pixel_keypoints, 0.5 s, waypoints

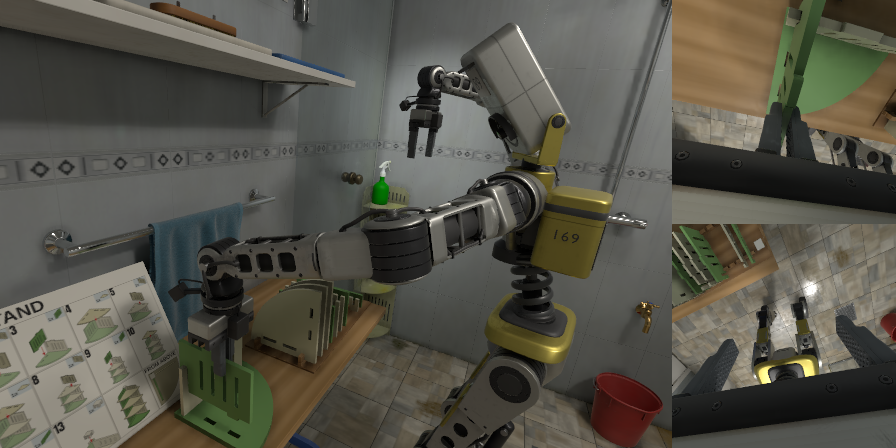R 249 -208 1058, -8 96 28, 61 -18 77, 110. L -204 255 649, -9 95 29, 44 -23 87, 7. Base. Camera 602, 8 -96 -28

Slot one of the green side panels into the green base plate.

R589330500 L387654520391733514384742524
